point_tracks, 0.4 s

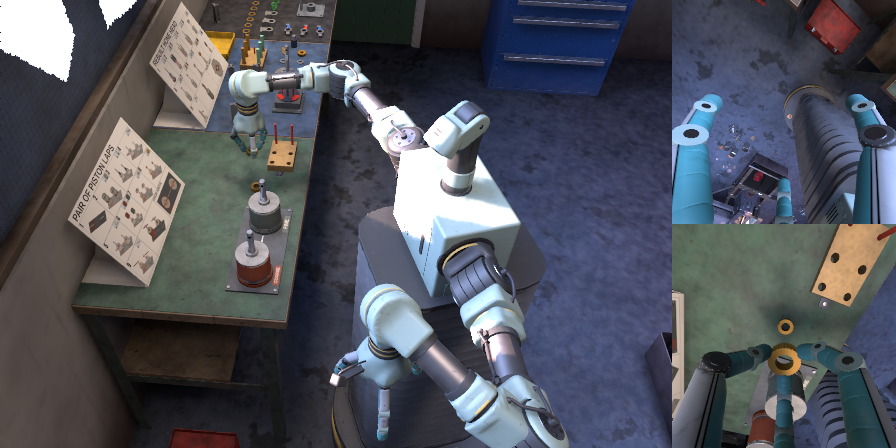R -260 -229 1880, -3 68 73, 97 21 -15, 32, tips 0 -24 146, 21 12 145, -20 12 145. L 79 298 1096, -2 68 73, -87 -37 32, 142, tips 0 82 147, 71 -41 147, -71 -41 147. Base. Camera 1390, 2 -68 -73
0: (247.9, 117.4, 1.793)
1: (242.9, 147.2, 1.884)
2: (258.6, 150.4, 1.877)
3: (0.000, -0.024, 0.146)
4: (0.021, 0.012, 0.145)
5: (-0.020, 0.012, 0.145)
10: (383.8, 353.6, 1.008)
11: (339.4, 368.2, 1.122)
12: (419.9, 409.6, 1.070)
13: (0.000, 0.082, 0.147)
14: (0.071, -0.041, 0.147)
15: (-0.071, -0.041, 0.147)
base: (0.000, 0.000, 0.000)

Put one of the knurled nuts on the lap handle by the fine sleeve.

0: (254.2, 127.2, 1.698)
1: (251.1, 162.3, 1.777)
2: (261.5, 157.6, 1.793)
3: (0.000, -0.004, 0.137)
4: (-0.003, -0.002, 0.131)
5: (0.004, -0.003, 0.131)
